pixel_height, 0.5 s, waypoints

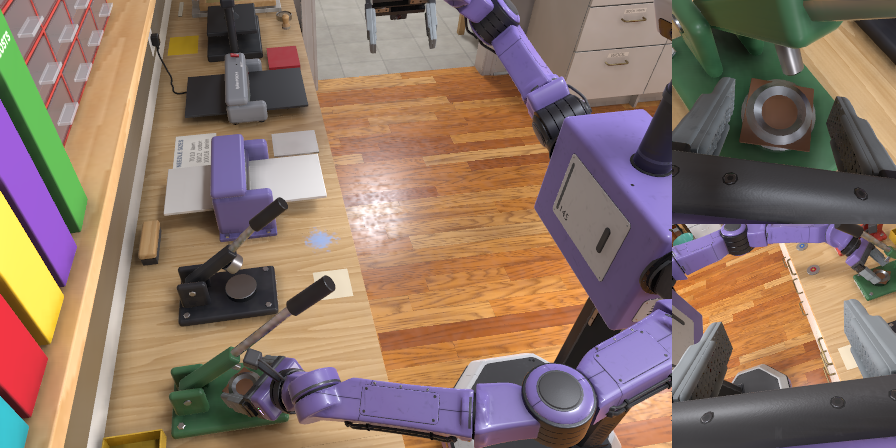R 114 432 896, 4 49 -87, -100 8 0, 94. L -170 871 476, -65 61 45, 57 0 82, 78. Camera 933, -1 70 71, 100 1 0

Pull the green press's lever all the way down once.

R402040501500500500500 L292362142497470495497
